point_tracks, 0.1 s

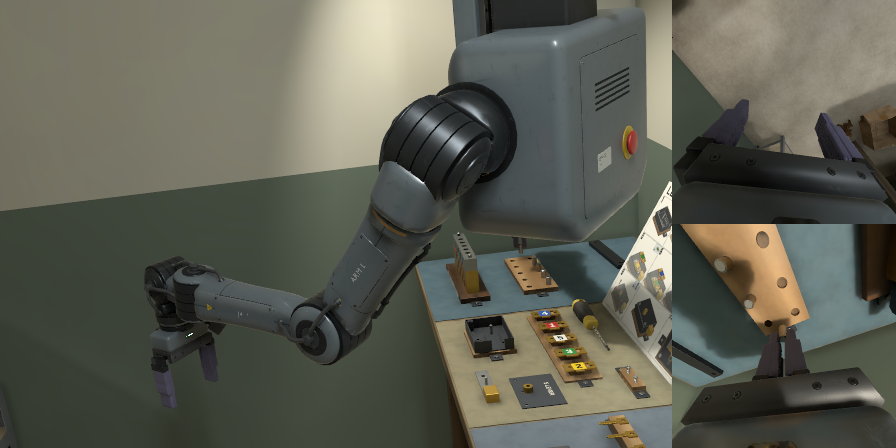R 471 44 2108, 17 86 47, -96 4 26, 10. L -263 294 1486, 12 95 29, -59 31 -75, 94. Camera 777, -12 -95 -29
0: (516.2, 198.8, 2.052)
1: (525.2, 239.9, 2.104)
2: (513.2, 240.3, 2.112)
10: (177.4, 325.2, 1.451)
11: (165.7, 400.7, 1.444)
12: (211.4, 372.0, 1.529)

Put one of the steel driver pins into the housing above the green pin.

0: (506.4, 190.9, 2.036)
1: (513.8, 232.6, 2.090)
2: (505.7, 232.9, 2.095)
10: (177.3, 325.2, 1.451)
11: (165.6, 400.7, 1.443)
12: (211.2, 372.0, 1.529)
